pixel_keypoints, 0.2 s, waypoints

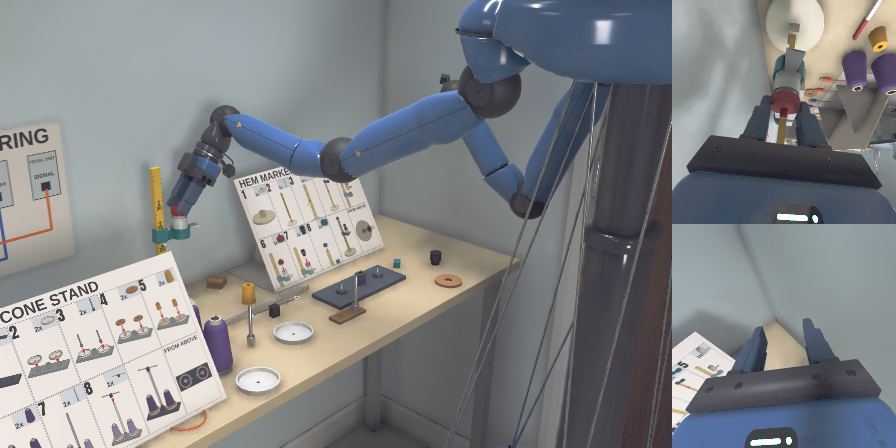R 260 -269 2069, -17 24 96, 98 -6 19, 52. L -360 -42 1694, -48 88 -8, 64 28 -71, 37. Base. Camera 822, 1 -93 -36

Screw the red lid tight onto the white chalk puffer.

R604330500579356500603355500 L371408490345477500341468500 B500500500
